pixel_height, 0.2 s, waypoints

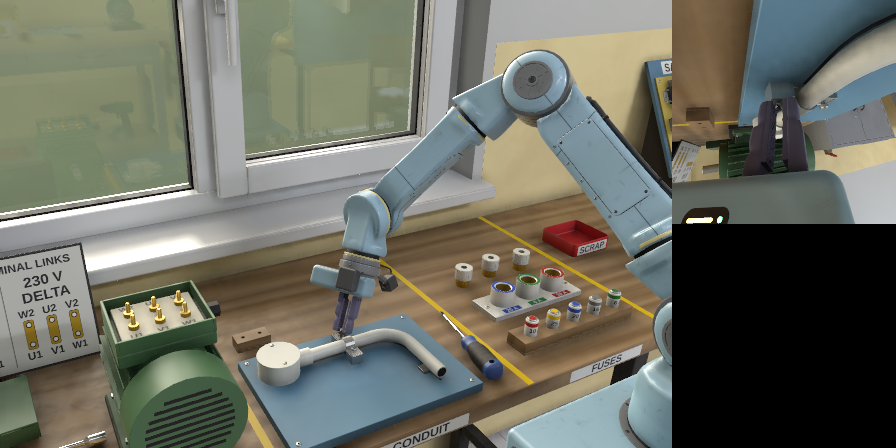R 22 603 895, -23 86 -45, 85 -4 -52, 8. Base. Camera 651, 0 42 91, 100 -1 0

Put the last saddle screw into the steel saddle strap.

R346323049500500500498
